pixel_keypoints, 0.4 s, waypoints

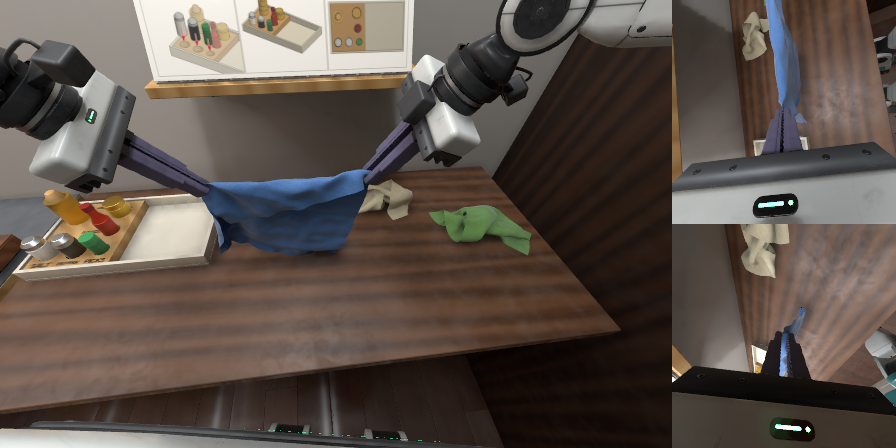R 64 -87 418, -44 38 81, 11 92 -38, 10. L -226 -61 398, 38 32 87, 11 92 -38, 2. Base. Head 3 49. Camera 1304, 0 -66 -75

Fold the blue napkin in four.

R581397550534455534537470541 L293426557368490539370477536 B500500500 E500499
